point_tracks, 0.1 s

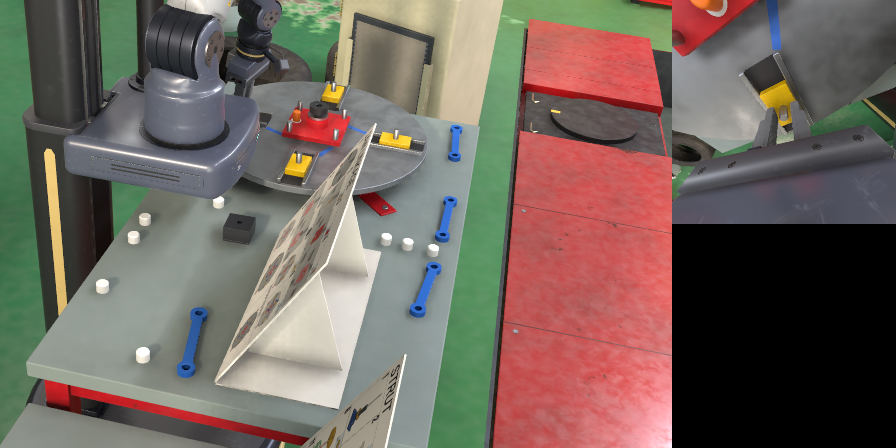R -204 -258 2013, -23 77 60, -37 50 -78, 21. Base. Camera 1011, 9 -83 -56
0: (249.9, 53.6, 1.942)
1: (244.4, 98.8, 2.030)
2: (235.6, 106.5, 1.997)
base: (0.000, 0.000, 0.000)

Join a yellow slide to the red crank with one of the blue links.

0: (250.4, 44.4, 1.930)
1: (246.0, 89.2, 2.022)
2: (234.9, 98.8, 1.981)
